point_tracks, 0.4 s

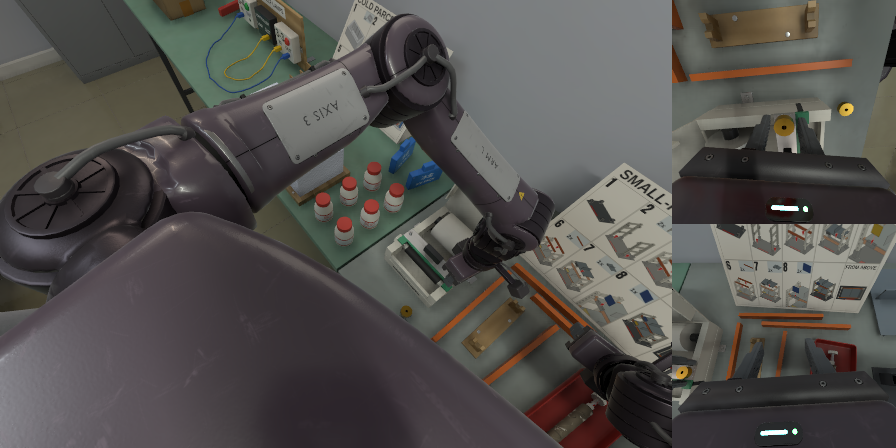R 456 210 532, 47 -2 88, 70 62 -35, 59. L 281 122 703, 0 49 87, -89 39 -22, 38. Base. Camera 765, 0 -49 -87
0: (620.9, 374.7, 0.425)
1: (573.8, 326.4, 0.546)
2: (619.0, 360.9, 0.518)
10: (477.5, 255.5, 0.598)
11: (446.1, 281.5, 0.696)
12: (466.4, 270.6, 0.709)
base: (0.000, 0.000, 0.000)

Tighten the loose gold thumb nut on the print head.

0: (620.9, 374.6, 0.426)
1: (573.7, 326.4, 0.546)
2: (618.9, 360.8, 0.518)
10: (478.2, 255.8, 0.597)
11: (450.8, 285.9, 0.691)
12: (462.7, 267.1, 0.713)
